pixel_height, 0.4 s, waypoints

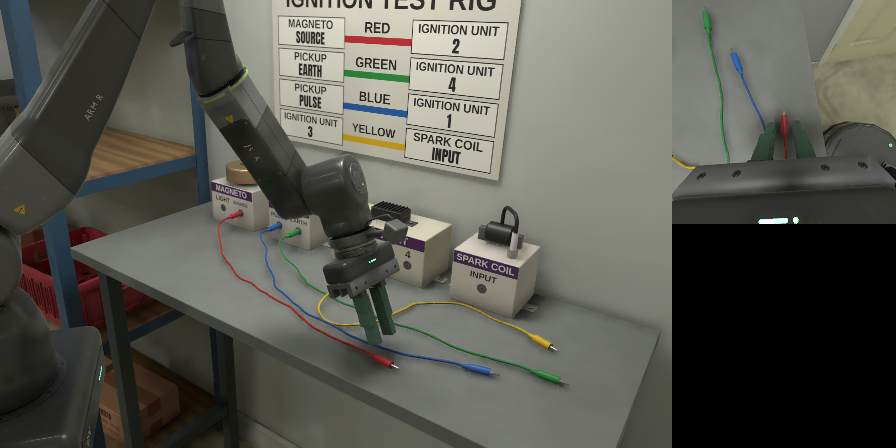R 72 442 697, 30 92 -26, -65 0 -76, 24. Camera 496, 1 37 93, 100 -2 0

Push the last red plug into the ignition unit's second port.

R379354014500501500500
